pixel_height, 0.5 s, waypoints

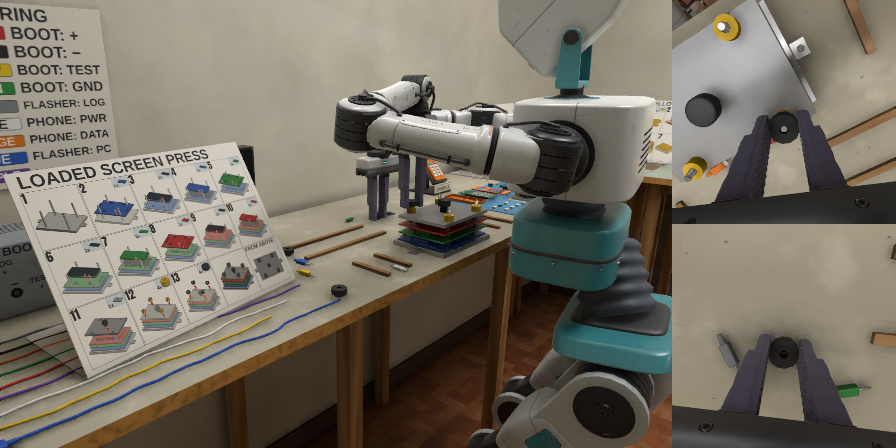R 113 376 1359, 0 100 0, -75 0 -67, 28. L 176 288 1153, 0 100 0, -92 0 -40, 28. Base. Camera 390, 0 28 96, 100 1 0

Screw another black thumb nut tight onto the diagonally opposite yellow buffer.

R377214014500500500495 L410201102500574500515 B500500500
